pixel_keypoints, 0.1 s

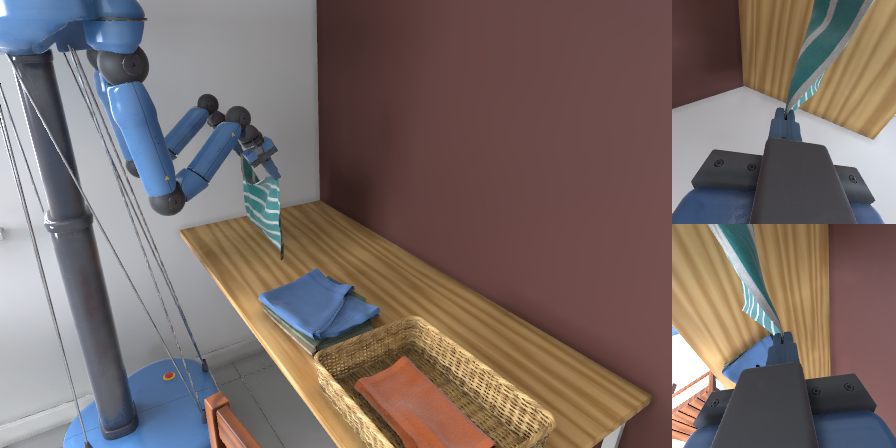R -199 -160 1515, 43 71 56, 76 -62 20, 2. L -378 -284 1815, 39 68 62, -76 62 -20, 2. Base. Camera 805, 0 -92 -39

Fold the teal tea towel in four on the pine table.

R414385492432430493435427492 L381358497398395498400393497 B500500500
